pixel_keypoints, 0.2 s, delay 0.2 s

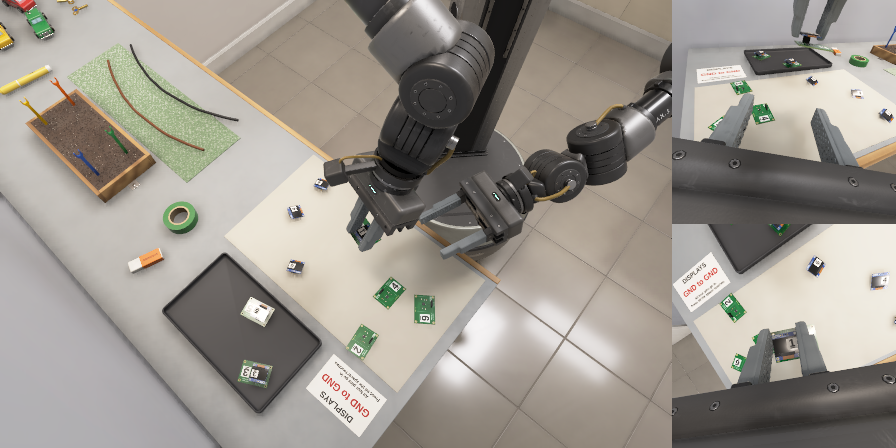R 38 16 650, -29 62 73, -49 -75 45, 26. L 165 16 704, -89 46 5, -36 -76 54, 63. Camera 1556, -4 -45 -89

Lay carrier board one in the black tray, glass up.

R484451538466540534458526515 L668462499590484499615543499
